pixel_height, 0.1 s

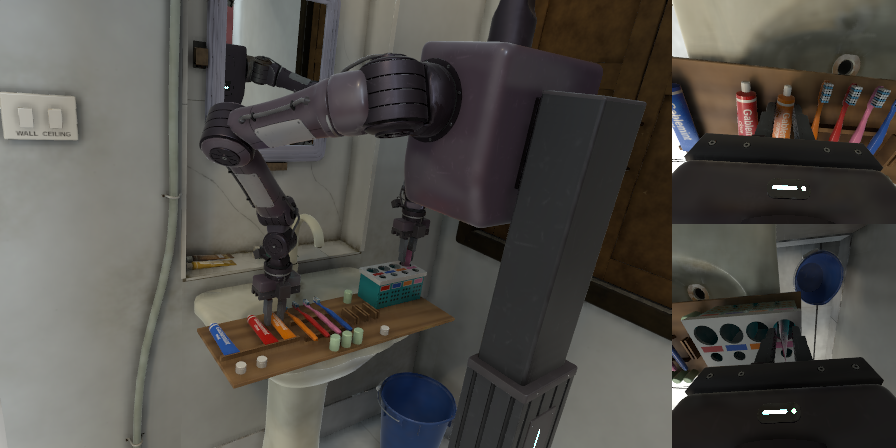R 270 499 1265, 0 100 -2, 83 1 56, 22. L -89 598 1001, 0 100 0, 82 0 57, 24. Base. Camera 623, 4 31 95, 99 -11 0

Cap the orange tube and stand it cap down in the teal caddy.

R405256124 L273318025500500500498 B500500500
